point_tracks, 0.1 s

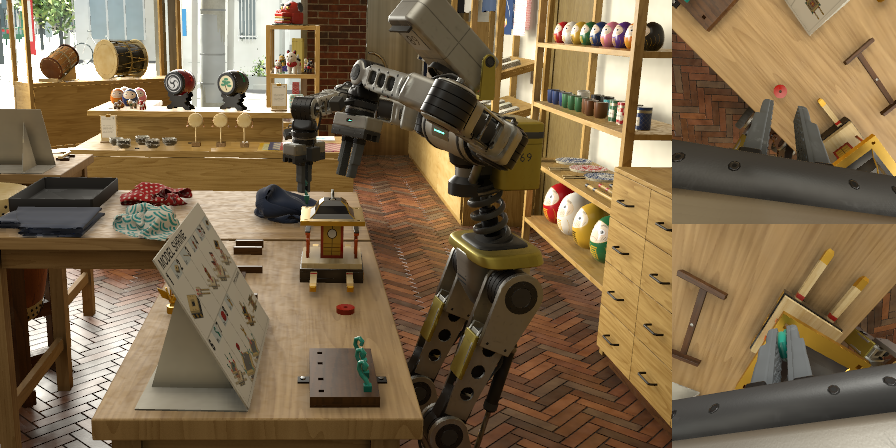R -85 -95 2120, -2 97 25, 70 -17 70, 8. L 23 -114 1729, -22 97 8, -61 -20 77, 24. Base. Camera 640, 2 -97 -24
0: (303.3, 141.7, 2.089)
1: (299.0, 187.6, 2.110)
2: (306.7, 186.2, 2.130)
10: (358.1, 115.3, 1.719)
11: (339.5, 168.5, 1.746)
12: (352.1, 171.6, 1.712)
base: (0.000, 0.000, 0.000)

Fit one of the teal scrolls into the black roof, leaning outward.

0: (303.2, 143.2, 2.093)
1: (300.1, 188.8, 2.115)
2: (305.6, 187.8, 2.129)
